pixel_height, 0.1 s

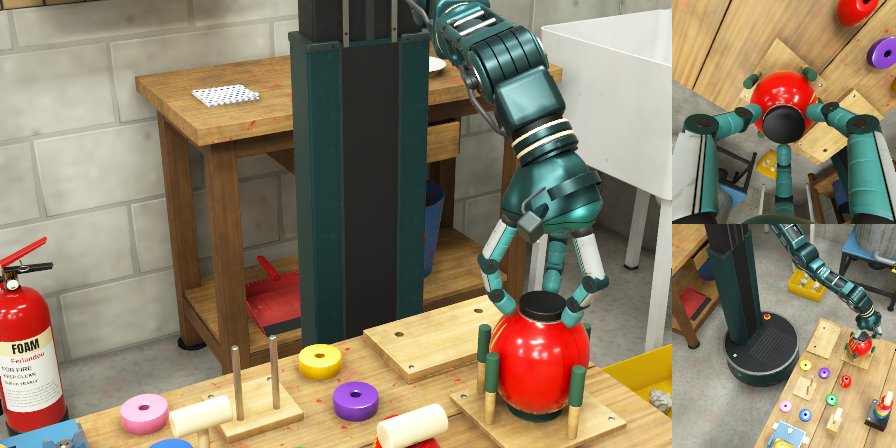R 207 459 809, 0 100 0, -57 0 82, 56, tips 0 -36 153, 32 18 153, -31 18 152. Base. Camera 604, -1 42 91, 100 2 0

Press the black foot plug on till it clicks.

R543287157500500500501i501500500m500500500 B500500500
